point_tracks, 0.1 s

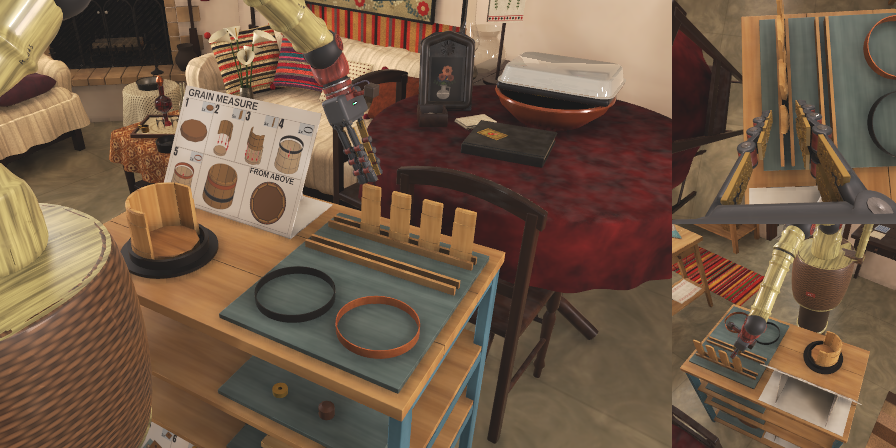R 77 -119 1335, 38 89 27, -52 44 -73, 32. Base. Camera 766, -1 -86 -51
0: (349.6, 118.6, 1.303)
1: (375.1, 164.9, 1.354)
2: (364.0, 173.7, 1.316)
base: (0.000, 0.000, 0.000)

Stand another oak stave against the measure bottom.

0: (349.4, 120.1, 1.304)
1: (374.9, 166.3, 1.356)
2: (363.8, 175.2, 1.318)
